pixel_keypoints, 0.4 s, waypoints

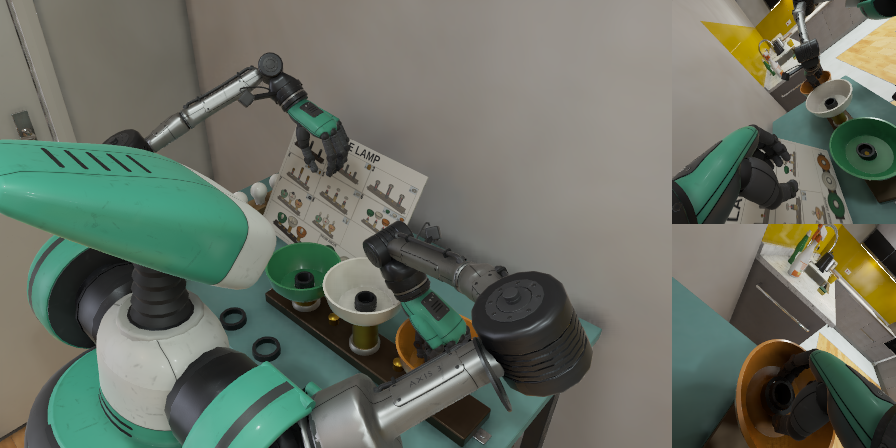R 173 222 912, 2 82 57, 75 36 -55, 46, tips 7 16 124, 25 77 126, 7 78 126, -10 43 56, -22 42 51. L -28 -115 1131, 14 86 50, -80 -20 56, 27, tips 15 -25 125, 21 -68 125, 4 -67 125, -13 -68 122, -27 -71 109. Base. Camera 823, -1 -82 -57

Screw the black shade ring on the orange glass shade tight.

R610619501590686497616711505t514517498i498490498m499490498r500500500l501500501 L476332500478412498494417501t500500500i500499500m500500500r500499500l500499500 B500500500
